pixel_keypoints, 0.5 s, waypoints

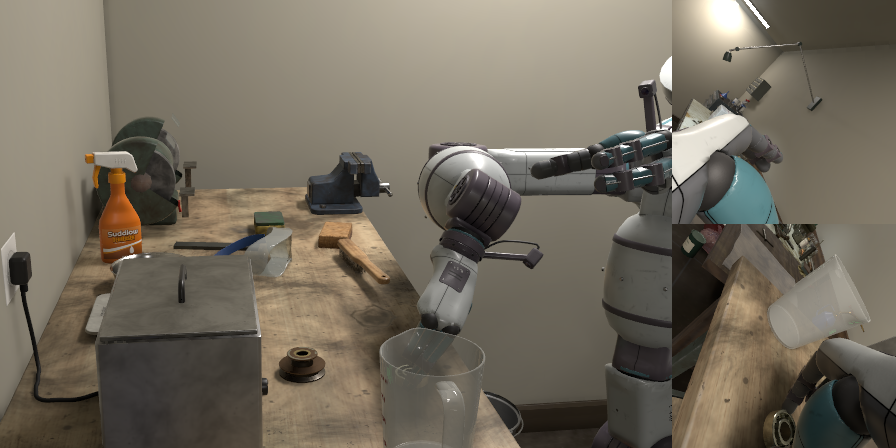R 114 202 1163, -37 85 38, -29 28 -92, 24, tips 21 29 153, 22 90 155, 9 56 79. L 272 -63 945, -96 19 -21, -23 -5 97, 119, tips 21 14 152, 30 -130 154, 6 -130 154. Camera 549, 1 -96 -28

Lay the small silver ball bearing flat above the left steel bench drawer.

R615620504581717497577730509t501510498i502489498m500500500 L827389501707417501769414501
